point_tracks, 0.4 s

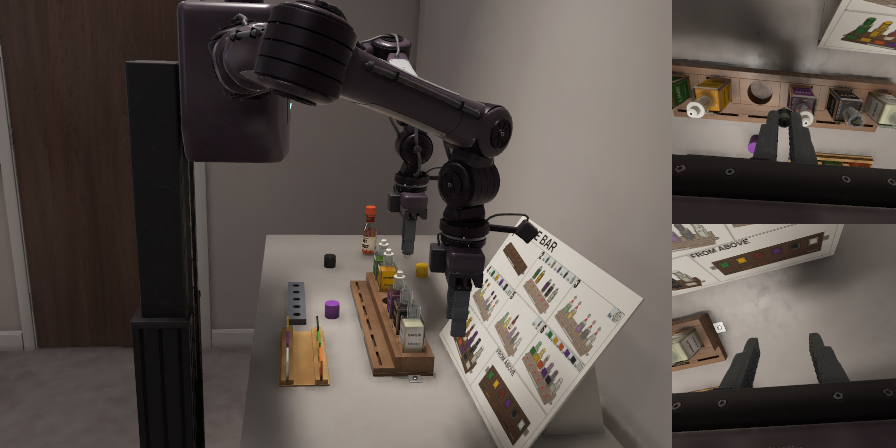R 178 142 884, -3 96 27, -7 27 -96, 50. L 149 47 1239, -3 96 27, 8 28 -96, 10. Base. Camera 1432, 3 -96 -27
0: (461.9, 241.4, 0.851)
1: (452.0, 308.8, 0.918)
2: (457.7, 328.9, 0.850)
10: (410.1, 189.1, 1.206)
11: (408.1, 247.7, 1.224)
12: (405.3, 243.1, 1.253)
base: (0.000, 0.000, 0.000)

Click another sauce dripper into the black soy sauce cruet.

0: (461.8, 241.8, 0.851)
1: (451.9, 309.1, 0.918)
2: (457.7, 329.3, 0.850)
10: (410.7, 189.2, 1.121)
11: (408.0, 251.3, 1.144)
12: (405.9, 248.0, 1.164)
